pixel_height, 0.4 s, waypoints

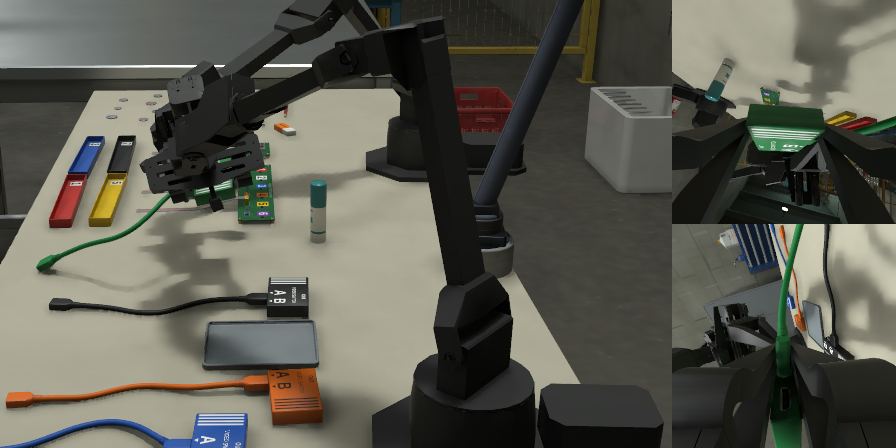R -203 487 1369, 22 18 -96, 20 95 22, 10. L -162 479 1339, 2 59 81, -97 21 -14, 55. Camera 618, 1 37 93, 100 -1 0

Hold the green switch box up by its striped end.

R185184131500501500490 L212186139500499500490
